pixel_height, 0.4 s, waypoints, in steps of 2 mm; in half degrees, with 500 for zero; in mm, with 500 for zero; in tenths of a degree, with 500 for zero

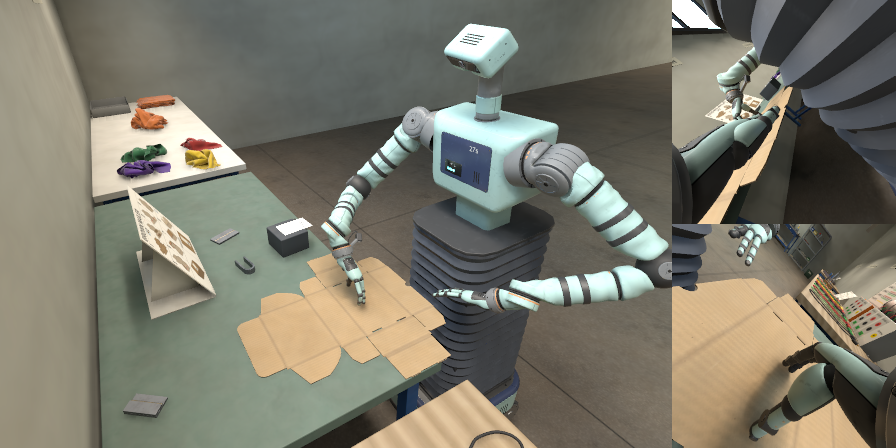R 27 775 930, 0 100 0, 41 1 -91, 79, tips 13 -6 105, 18 85 106, 3 85 105. L 327 797 847, -26 95 16, 80 30 -52, 25, tips 47 -87 62, 22 -120 82, 3 -128 86. Base. Camera 1576, -2 50 87, 100 4 0

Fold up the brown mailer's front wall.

R354294394500500500499t500500500i500499500m500500500 L452318359500492498499t500500500i500500500m500500500 B501501500
